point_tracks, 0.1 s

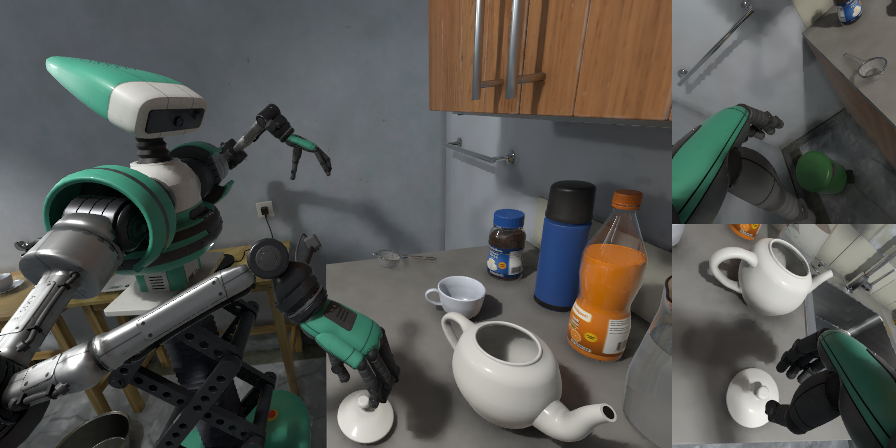R 36 221 447, 11 92 37, 94 2 -33, 35, tips 15 22 124, 21 72 125, 4 72 125, -12 73 122, -27 75 109. L -84 -164 1023, 12 93 36, -99 12 1, 96, tips 15 12 123, 21 -106 124, 4 -106 125, -13 -107 122, -28 -104 102. Camera 454, -12 -93 -36
0: (352.6, 307.7, 0.402)
1: (341.8, 372.7, 0.456)
2: (378.8, 379.7, 0.437)
3: (0.015, 0.022, 0.124)
4: (0.021, 0.072, 0.125)
5: (0.004, 0.072, 0.125)
6: (-0.012, 0.073, 0.122)
7: (-0.027, 0.075, 0.109)
10: (304.0, 136.0, 0.980)
11: (292.1, 175.4, 1.023)
12: (326.9, 171.1, 1.022)
13: (0.015, 0.012, 0.123)
14: (0.021, -0.106, 0.124)
15: (0.004, -0.106, 0.125)
16: (-0.013, -0.107, 0.122)
17: (-0.028, -0.104, 0.102)

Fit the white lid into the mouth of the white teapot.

0: (353.2, 308.1, 0.402)
1: (342.4, 373.1, 0.455)
2: (379.3, 380.1, 0.437)
10: (304.4, 136.0, 0.979)
11: (292.4, 175.5, 1.023)
12: (327.3, 171.2, 1.022)
